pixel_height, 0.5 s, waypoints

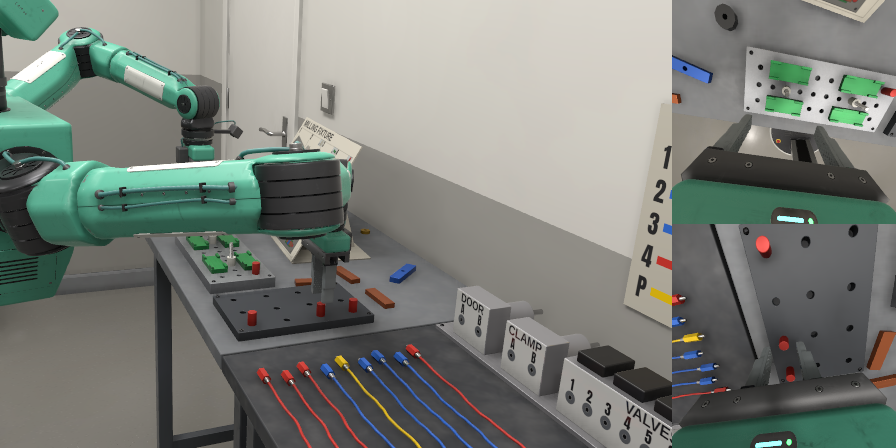R 3 486 1187, 0 100 0, -40 0 91, 36. L -284 415 1527, 0 100 0, 41 0 -91, 92. Base. Camera 549, 2 29 96, 100 -6 0

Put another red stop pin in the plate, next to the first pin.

R320301041 L197196134 B500500500
